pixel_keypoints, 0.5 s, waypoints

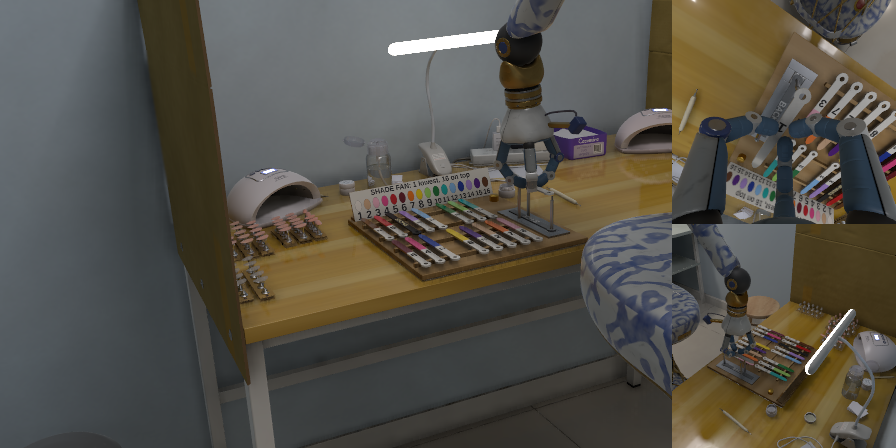R 338 -62 1297, 18 92 36, -92 29 -27, 13, tips 0 -15 134, 11 8 132, -12 8 132. Base. Camera 477, -8 -94 -33

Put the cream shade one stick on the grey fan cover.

R690355503703450503689456504t500503498i500498499m501498499 B500500500
